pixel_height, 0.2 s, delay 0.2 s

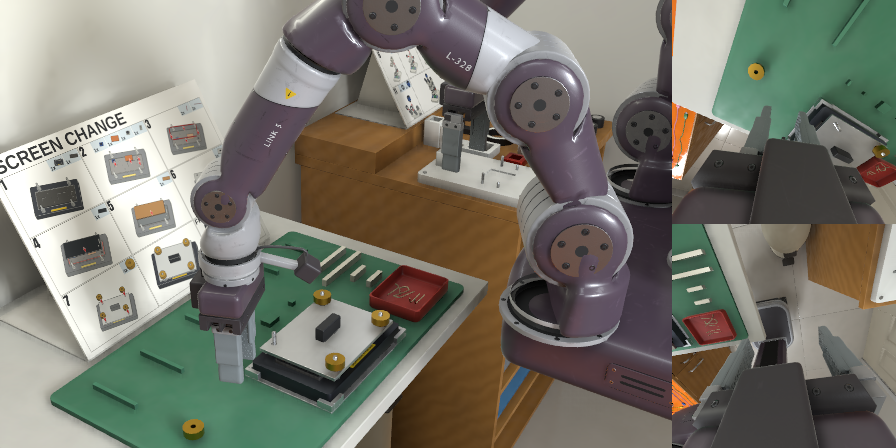R 215 506 1210, 0 100 0, 54 0 84, 94. L -114 594 772, 1 100 0, 21 0 98, 36. Base. Camera 682, 0 47 88, 100 -1 0

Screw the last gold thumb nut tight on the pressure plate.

R464152177500500500500 L198384077499437501500 B500500500
